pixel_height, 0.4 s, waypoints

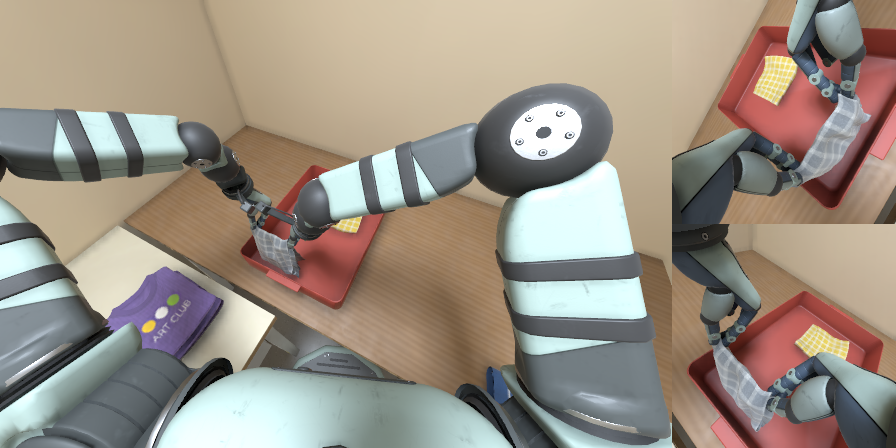R -108 483 281, -49 84 -22, 27 39 88, 0, tips 12 30 105, 20 41 105, 7 42 104, -8 36 47. L -208 482 334, -29 89 -35, -53 -45 -72, 0, tips 14 -31 106, 21 -43 106, 8 -44 106, -8 -36 47. Base. Head 5 55. Camera 638, 0 82 57, 100 0 0

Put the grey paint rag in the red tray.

R317219099492500504500t503522491i496488494m498492496r500500500 L285205099492500504500t501476490i496511495m497510495r500500500 B500500500
